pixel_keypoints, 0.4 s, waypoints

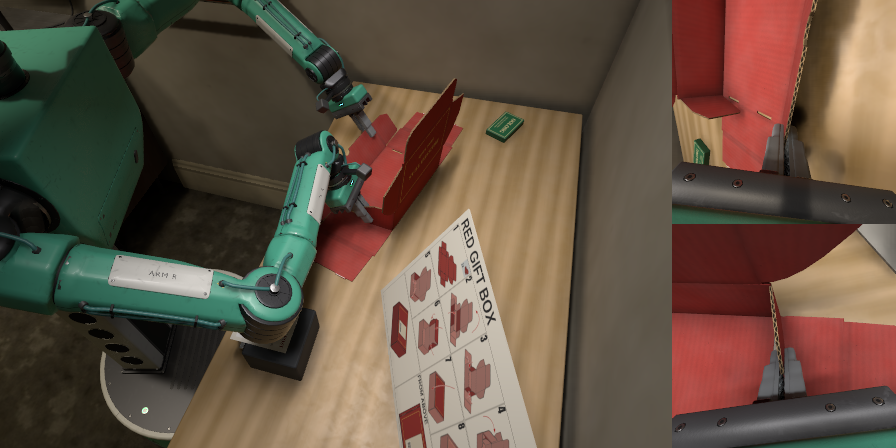R 74 -18 1095, 54 64 54, -36 76 -54, 3. L 88 -241 1238, 58 72 39, -60 4 80, 3. Base. Camera 905, -8 -60 -80

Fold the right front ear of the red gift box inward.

R503434501532480503529494499 L515307462528365485533366493 B500500500
